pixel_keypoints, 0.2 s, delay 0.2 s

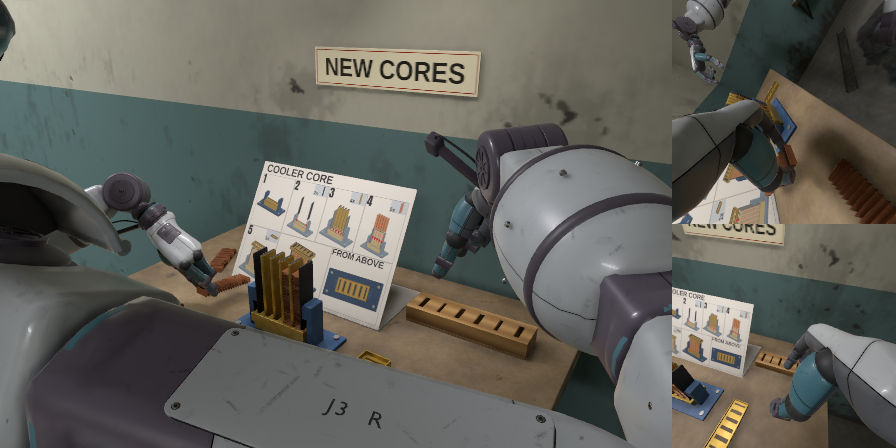R 179 49 800, -34 75 57, 57 -32 76, 38, tips 21 18 153, 21 98 155, 9 54 92. L -283 133 1131, 36 72 59, -71 -19 67, 19, tips 21 -31 153, 22 -86 155, 9 -54 80. Base. Camera 612, -1 -93 -38

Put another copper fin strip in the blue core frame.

R655455500609556503622538498t500500500i500499499m500500500 L339488498362558479370558489t501491498i501508499m500498499 B500500500
